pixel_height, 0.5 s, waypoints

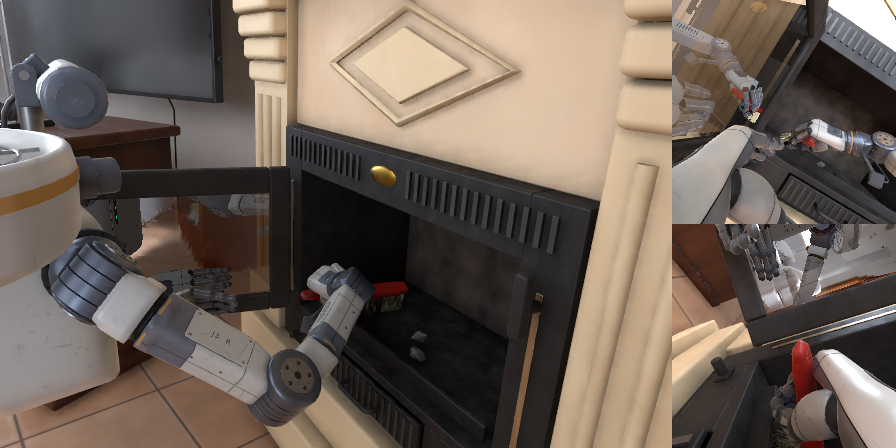R 5 509 994, 20 77 60, -66 -34 67, 0, tips 15 44 123, 21 51 125, 4 47 123, -12 46 120, -27 51 108. L -225 502 899, 92 18 -36, -40 31 -86, 96, tips 15 12 123, 21 -106 124, 4 -106 125, -13 -107 122, -28 -104 102. Camera 556, 1 31 95, 100 -4 0

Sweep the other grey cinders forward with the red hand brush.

R349316047500534500500t506520491i498480490m501498499r501498499l501500500 L214318054
